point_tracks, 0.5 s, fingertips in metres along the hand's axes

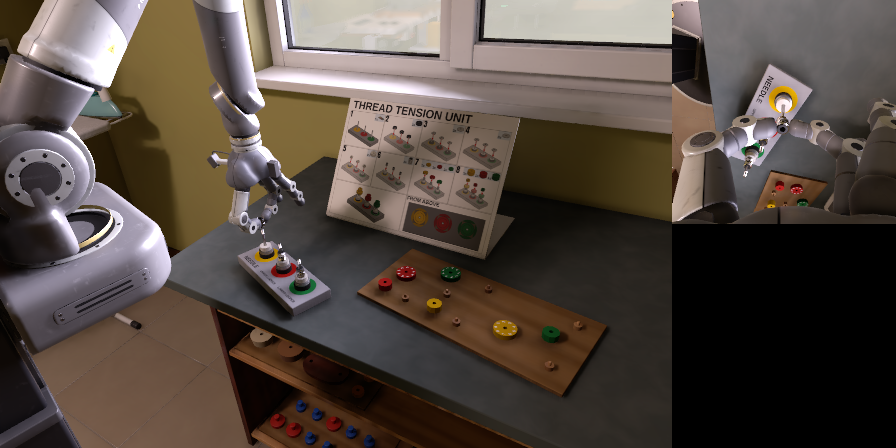R -160 -2 1082, 9 85 51, 46 -49 74, 13, tips 0 -21 158, 30 110 168, 0 15 160, -30 111 168. Camera 1406, -9 -85 -51
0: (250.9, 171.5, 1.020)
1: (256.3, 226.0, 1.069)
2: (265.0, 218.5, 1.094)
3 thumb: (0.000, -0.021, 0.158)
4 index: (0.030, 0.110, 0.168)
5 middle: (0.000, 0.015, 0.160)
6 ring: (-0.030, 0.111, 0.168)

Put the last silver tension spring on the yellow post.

0: (252.1, 175.3, 1.026)
1: (259.0, 227.8, 1.080)
2: (264.3, 223.2, 1.095)
3 thumb: (0.000, -0.020, 0.157)
4 index: (0.030, 0.111, 0.167)
5 middle: (0.000, 0.013, 0.159)
6 ring: (-0.030, 0.111, 0.167)
